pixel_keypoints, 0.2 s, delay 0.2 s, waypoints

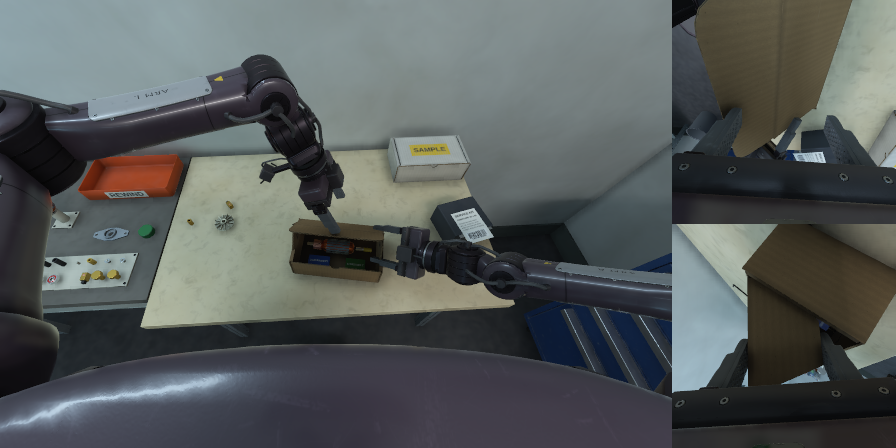R 104 50 676, -74 -15 65, -8 99 13, 70. L 2 -30 592, 36 58 73, 12 -80 59, 88. Base. Head 0 58. Camera 1504, 0 -53 -85

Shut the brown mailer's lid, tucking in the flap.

R586544501542504502539552500 L477437534501469529496527515 B500500500 E499500
